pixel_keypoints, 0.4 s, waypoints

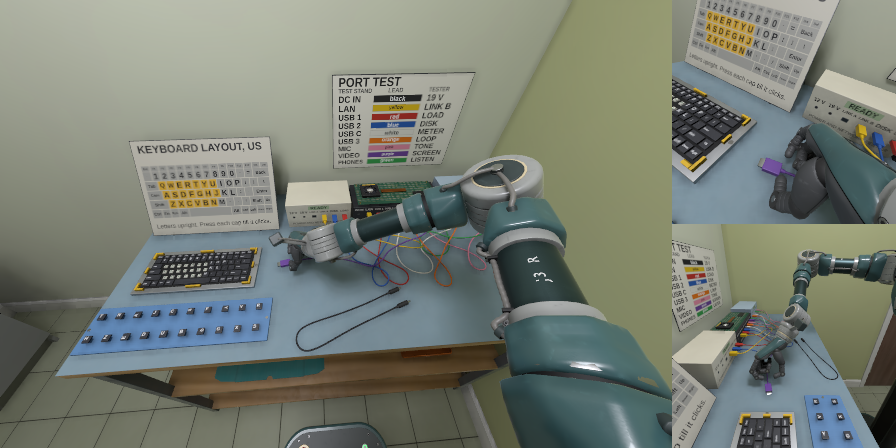R -137 106 667, -40 71 58, -23 -69 69, 15, tips 17 26 107, 17 68 108, 7 43 74, -10 41 66, -21 40 59. Base. Head -4 45. Camera 571, 0 -70 -71

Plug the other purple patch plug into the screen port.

R465520537453568530452551538t500500500i500501500m500500499r500500500l500500500 B500500500
